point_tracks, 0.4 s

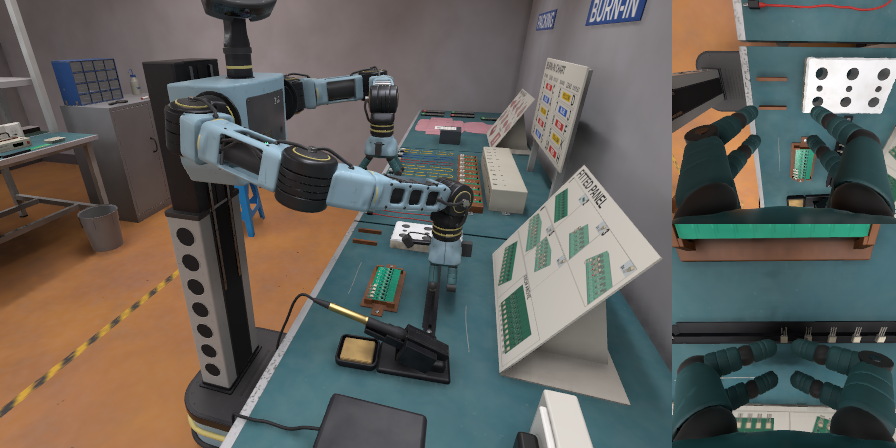R 236 145 842, 4 90 43, 29 -42 86, 11, tips 19 -14 109, 19 14 109, -19 14 109, -19 -14 109. L 119 -109 1022, 1 90 44, 96 12 -26, 54, tips 19 35 131, 19 -35 131, -19 -35 131, -19 35 131. Base. Camera 523, -1 -90 -44
0: (444.9, 240.4, 0.791)
1: (440.2, 291.8, 0.828)
2: (440.8, 283.9, 0.855)
3: (0.019, -0.014, 0.109)
4: (0.019, 0.014, 0.109)
5: (-0.019, 0.014, 0.109)
6: (-0.019, -0.014, 0.109)
10: (380.6, 139.0, 0.969)
11: (392.2, 184.2, 1.012)
12: (365.3, 181.8, 1.032)
13: (0.019, 0.035, 0.131)
14: (0.019, -0.035, 0.131)
15: (-0.019, -0.035, 0.131)
16: (-0.019, 0.035, 0.131)
base: (0.000, 0.000, 0.000)

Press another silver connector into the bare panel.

0: (445.5, 241.0, 0.792)
1: (441.5, 292.4, 0.829)
2: (442.0, 284.5, 0.856)
3: (0.019, -0.013, 0.109)
6: (-0.019, -0.013, 0.109)
10: (380.5, 139.0, 0.969)
11: (392.1, 184.3, 1.012)
12: (365.1, 181.8, 1.032)
